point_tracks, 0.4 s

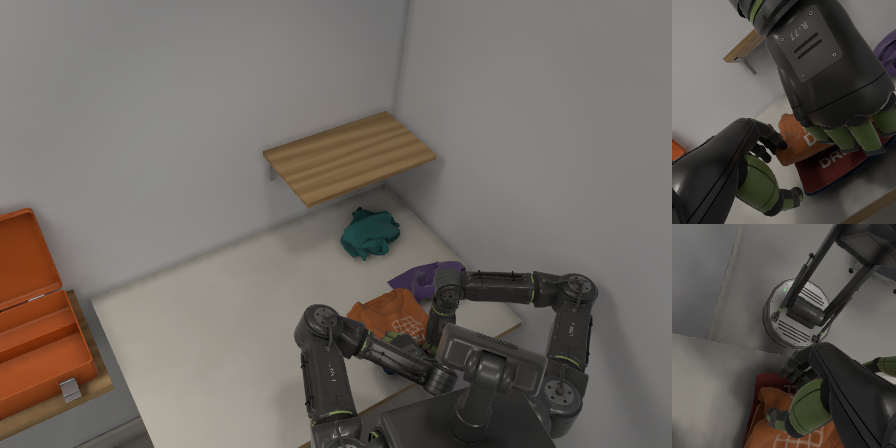R 269 288 1641, -12 21 97, 10 97 -20, 43, tips 15 19 124, 21 76 125, 4 78 125, -12 74 122, -28 77 110. L 161 339 1582, -21 43 88, 41 85 -33, 54, tips 15 -15 125, 20 -84 125, 4 -85 125, -13 -79 122, -28 -82 109. Base. Camera 1429, 5 -72 -70
0: (450.3, 329.8, 1.525)
1: (435.1, 319.9, 1.648)
2: (438.2, 343.9, 1.635)
3: (0.015, 0.019, 0.124)
4: (0.021, 0.076, 0.125)
5: (0.004, 0.078, 0.125)
6: (-0.012, 0.074, 0.122)
7: (-0.028, 0.077, 0.110)
10: (412.9, 343.4, 1.477)
11: (404.5, 369.4, 1.570)
12: (391.6, 342.5, 1.594)
13: (0.015, -0.015, 0.125)
14: (0.020, -0.084, 0.125)
15: (0.004, -0.085, 0.125)
16: (-0.013, -0.079, 0.122)
17: (-0.028, -0.082, 0.109)
base: (0.000, 0.000, 0.000)

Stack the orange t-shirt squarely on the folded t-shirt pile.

0: (440.3, 310.3, 1.504)
1: (433.5, 306.5, 1.629)
2: (432.0, 332.9, 1.606)
3: (0.015, 0.015, 0.124)
4: (0.021, 0.079, 0.126)
5: (0.004, 0.079, 0.126)
6: (-0.012, 0.079, 0.122)
7: (-0.027, 0.081, 0.110)
10: (395.8, 328.1, 1.451)
11: (390.9, 359.8, 1.536)
12: (380.4, 333.2, 1.569)
13: (0.015, -0.014, 0.125)
14: (0.021, -0.081, 0.125)
15: (0.004, -0.081, 0.125)
17: (-0.027, -0.082, 0.109)
